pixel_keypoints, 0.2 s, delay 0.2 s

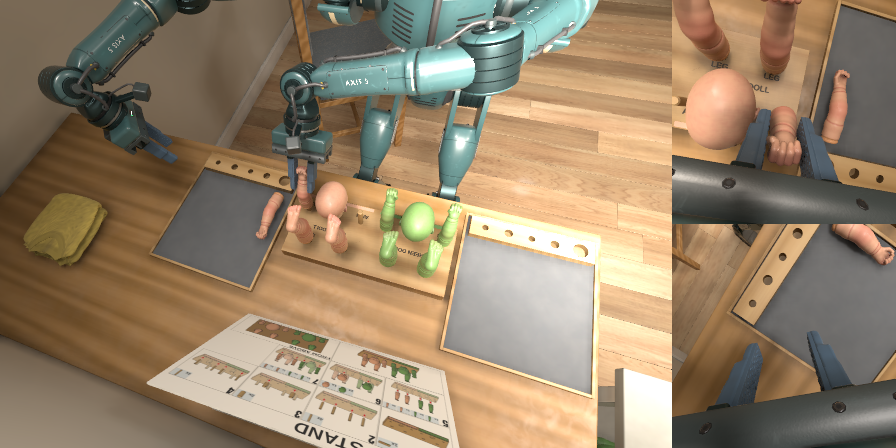R -370 -165 764, 41 32 86, 43 76 -49, 46. L -71 -85 742, -5 77 63, -94 -25 22, 28. Base. Camera 755, -8 -44 -90

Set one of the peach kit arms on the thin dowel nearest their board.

L467366513463441508471444516
